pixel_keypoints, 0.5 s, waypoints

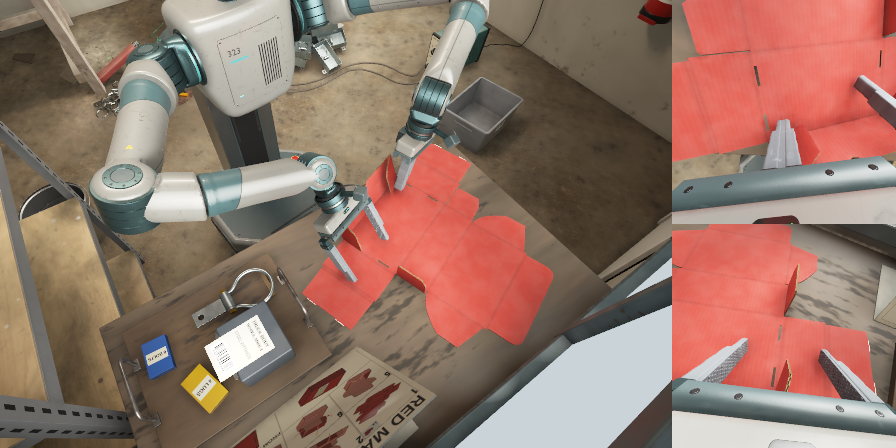R 76 76 877, 46 72 53, -60 69 -41, 128. L 174 -108 983, -14 65 75, -59 55 -59, 0. Base. Camera 811, 0 -51 -86

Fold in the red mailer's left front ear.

R509498514547517517512585514 L608382491590441487595432496 B500500500
